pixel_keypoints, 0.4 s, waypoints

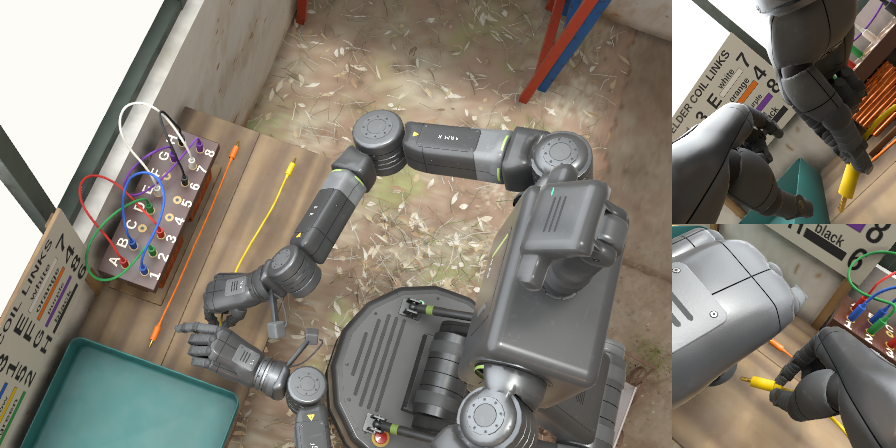R -215 184 1430, -22 55 81, -98 -15 -16, 0, tips 15 38 125, 16 55 126, 6 45 62, -10 42 56, -22 42 51. L -249 215 1374, -79 5 61, 48 67 57, 54, tips 16 0 125, 15 -93 126, 7 -44 75, -10 -40 66, -21 -39 60. Base. Camera 1509, 10 -34 -94

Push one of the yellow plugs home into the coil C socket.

R394601461388630471378632468t500506498i501493498m500499503r500499503l501499502 L405733452363739450346714459t499482499i500518500r500500499l500500500 B500500500
